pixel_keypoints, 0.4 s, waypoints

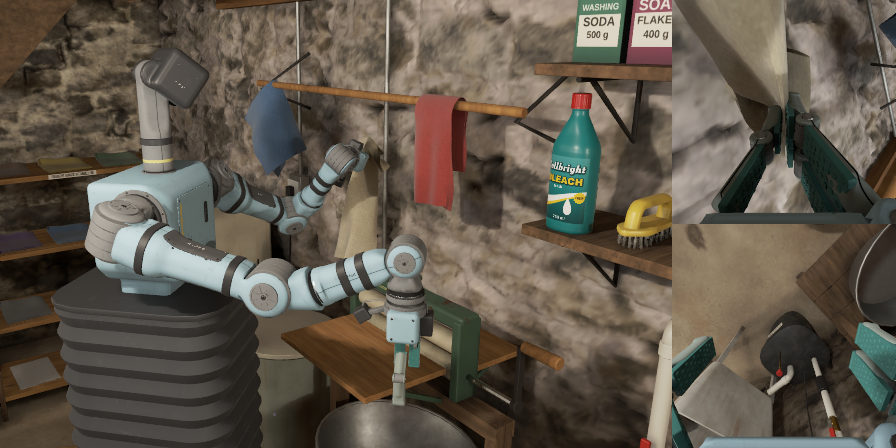R 115 274 1085, 0 96 27, 20 -27 94, 120. L 71 -196 1823, 26 -13 96, -88 -43 18, 2. Camera 1662, 0 -96 -28

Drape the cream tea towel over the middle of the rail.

R567641500561769500569708500 L497367464511357462515359462
